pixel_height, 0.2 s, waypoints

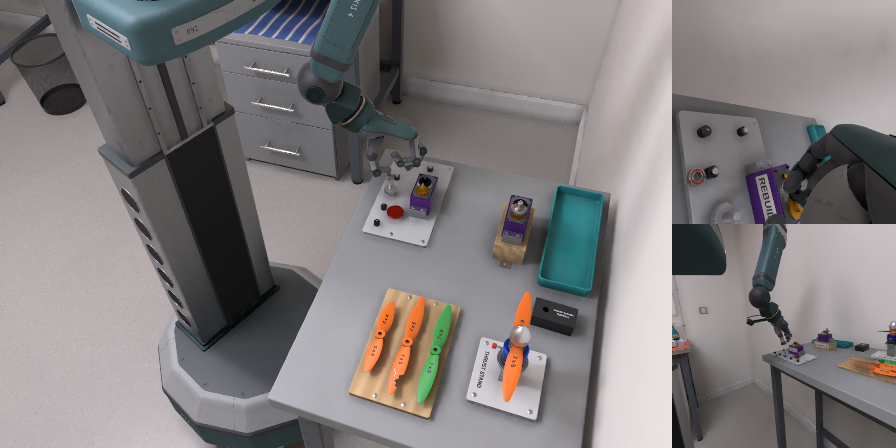R 68 779 810, 11 95 -29, 98 -5 19, 13, tips 17 27 107, 17 67 108, 7 44 74. Base. Camera 844, -5 75 66, 100 6 0

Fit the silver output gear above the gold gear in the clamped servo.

R392181041499499498501t500500500i500499500m500500500 B500500500
